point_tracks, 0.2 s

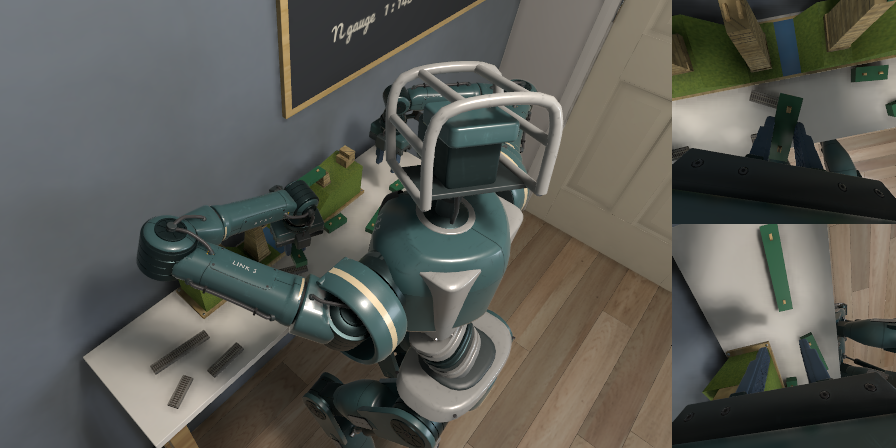R 142 -169 1365, -4 66 75, 72 53 -44, 42. L -98 56 1168, -12 51 85, 91 -28 30, 27. Base. Camera 1034, 3 -66 -75
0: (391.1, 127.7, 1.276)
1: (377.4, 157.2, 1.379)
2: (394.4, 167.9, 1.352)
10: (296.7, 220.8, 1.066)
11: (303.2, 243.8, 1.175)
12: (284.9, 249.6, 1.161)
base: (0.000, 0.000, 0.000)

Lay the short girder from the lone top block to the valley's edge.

0: (403.0, 127.1, 1.309)
1: (388.9, 155.9, 1.413)
2: (405.7, 166.3, 1.385)
10: (307.8, 205.7, 1.079)
11: (309.9, 231.5, 1.184)
12: (301.8, 232.9, 1.180)
